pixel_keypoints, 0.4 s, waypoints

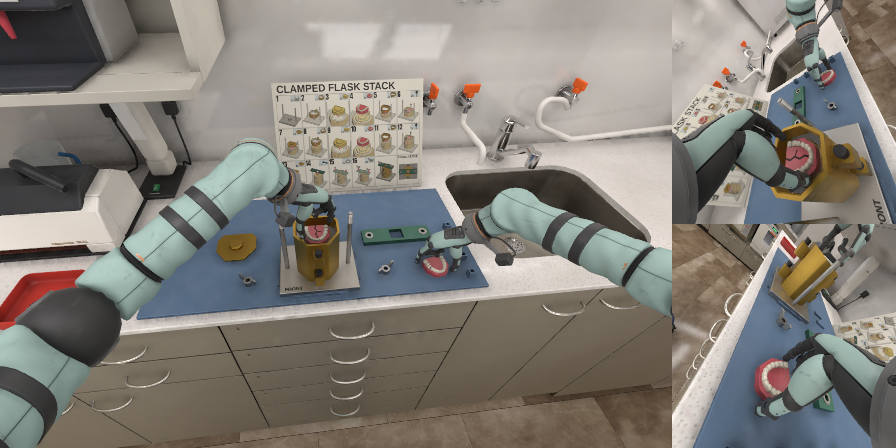R 226 90 715, -2 72 70, -96 -21 19, 45, tips 13 0 105, 13 79 106, 5 37 62. L -38 4 628, 1 71 71, -77 46 -44, 36, tips 13 -5 105, 13 -71 106, 5 -37 62. Camera 582, 1 -72 -69

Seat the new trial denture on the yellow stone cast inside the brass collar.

R611502500613563499581552502t500500500i500500500m500500500 L476439520468521516492499519t500501500i500498500m500500501
